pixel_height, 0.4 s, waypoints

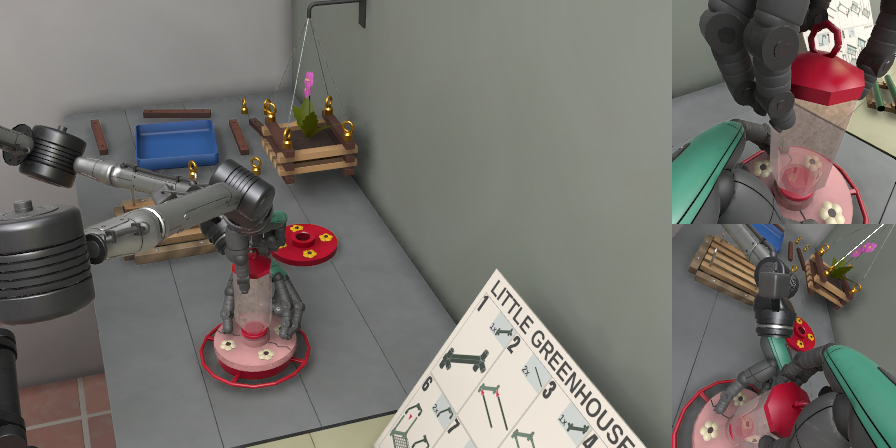R -113 721 1020, 1 100 1, 5 -1 100, 52, tips 15 15 125, 24 79 126, 6 83 126, -10 41 66, -22 39 59. L -105 835 1031, -8 75 -66, -98 7 21, 74, tips 22 -5 125, 24 -93 125, 10 -95 124, -10 -41 64, -21 -40 58. Base. Camera 881, 1 53 85, 100 -2 0

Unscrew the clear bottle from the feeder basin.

R249270159500402500481t501528493i498484497m500485496r500500497l501500497 L254333033502500502503t493503500i500500500m496503501r500500499l500500500 B500500500
